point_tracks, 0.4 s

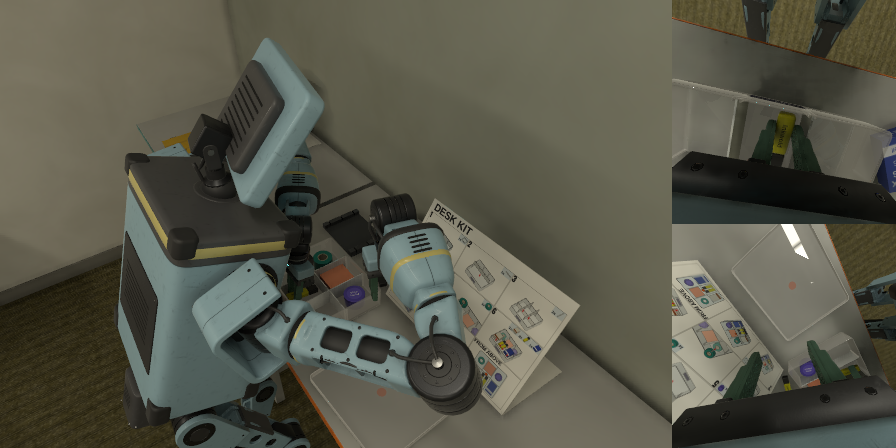R 117 141 1027, 6 76 64, -98 18 -12, 63. L -111 184 1306, -8 82 57, -53 -52 67, 23. Base. Camera 1012, -6 -76 -65
0: (391.3, 248.3, 0.949)
1: (409.0, 285.9, 1.032)
2: (371.3, 293.4, 1.021)
10: (295.1, 256.5, 1.238)
11: (290.0, 286.4, 1.321)
12: (297.5, 296.2, 1.292)
base: (0.000, 0.000, 0.000)

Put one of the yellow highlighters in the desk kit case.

0: (391.3, 248.3, 0.950)
1: (409.1, 285.9, 1.032)
2: (371.4, 293.4, 1.022)
10: (295.2, 256.6, 1.238)
11: (288.8, 284.8, 1.326)
12: (298.9, 298.0, 1.287)
